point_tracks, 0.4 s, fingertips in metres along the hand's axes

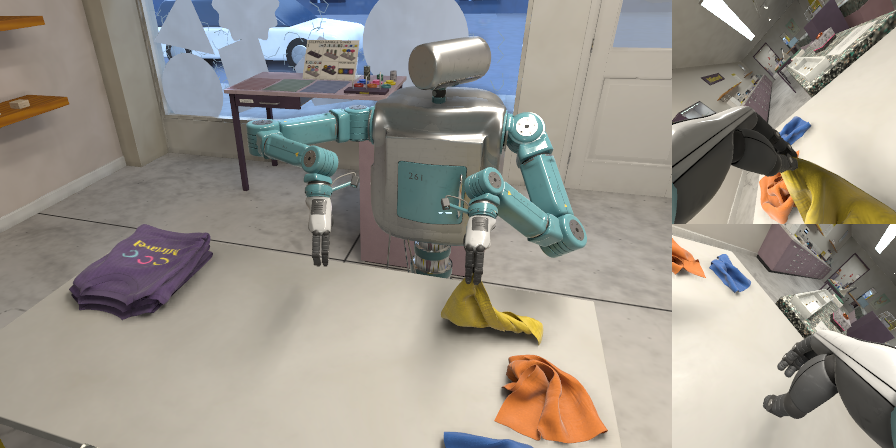R -27 73 1153, 4 88 48, -11 48 -87, 41, tips 15 19 124, 21 75 125, 4 75 126. L 301 120 1073, -3 97 22, 23 -21 95, 0, tips 15 -40 125, 21 -48 125, 4 -47 126. Base. Camera 1618, -4 -88 -48
0: (320.7, 208.8, 1.095)
1: (325.2, 246.9, 1.179)
2: (321.8, 260.6, 1.126)
3 thumb: (0.015, 0.019, 0.124)
4 index: (0.021, 0.075, 0.125)
5 middle: (0.004, 0.075, 0.126)
10: (475.3, 224.4, 1.046)
11: (470.2, 275.5, 1.082)
12: (470.5, 278.4, 1.063)
13 thumb: (0.015, -0.040, 0.125)
14 index: (0.021, -0.048, 0.125)
15 middle: (0.004, -0.047, 0.126)
base: (0.000, 0.000, 0.000)

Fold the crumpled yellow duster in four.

0: (320.7, 208.9, 1.096)
1: (325.2, 247.0, 1.179)
2: (321.8, 260.7, 1.126)
10: (467.7, 198.9, 1.029)
11: (462.5, 253.7, 1.052)
12: (462.5, 255.0, 1.033)
13 thumb: (0.020, -0.077, 0.106)
14 index: (0.018, -0.025, 0.113)
15 middle: (0.005, -0.034, 0.118)
